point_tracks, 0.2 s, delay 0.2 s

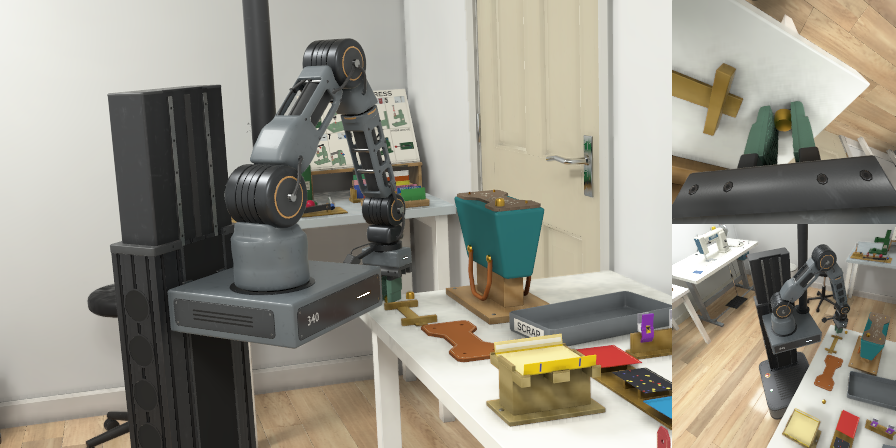R 114 153 2068, 7 98 18, -78 -6 62, 17. Base. Camera 543, -6 -98 -18
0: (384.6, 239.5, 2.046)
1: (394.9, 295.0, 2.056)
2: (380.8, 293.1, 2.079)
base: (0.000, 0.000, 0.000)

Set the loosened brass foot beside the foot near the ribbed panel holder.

0: (384.6, 239.6, 2.046)
1: (398.2, 295.5, 2.051)
2: (377.6, 292.8, 2.085)
